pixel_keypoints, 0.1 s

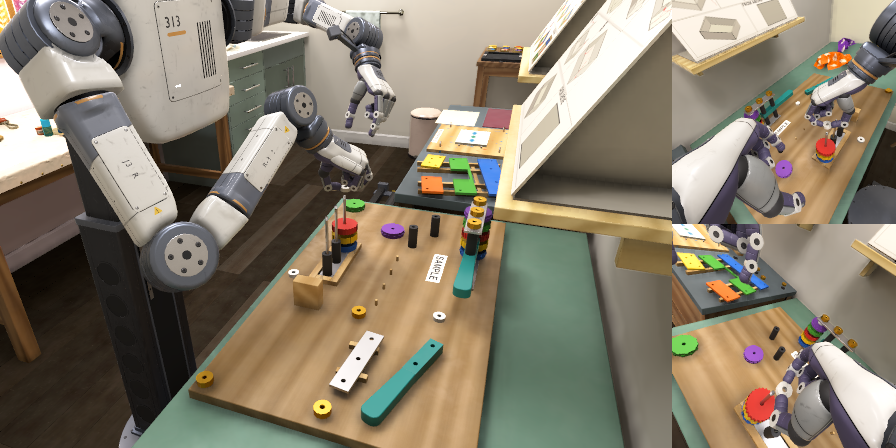R 20 -65 992, -2 77 64, 99 -6 10, 8, tips 18 31 106, 18 62 108, 7 46 63, -10 43 56, -22 42 50. L 56 -217 1088, -32 93 19, -63 -36 69, 41, tips 15 -9 124, 15 -85 126, 6 -43 74, -10 -40 66, -21 -39 60. Base. Camera 567, -1 -89 -46

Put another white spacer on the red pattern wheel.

R511375511504452510513451510t500505497i501493497m500500500r500499500l500500500 L542274500514349502534359498t500500500i500499500m500500500r500500499l500500500 B500500500
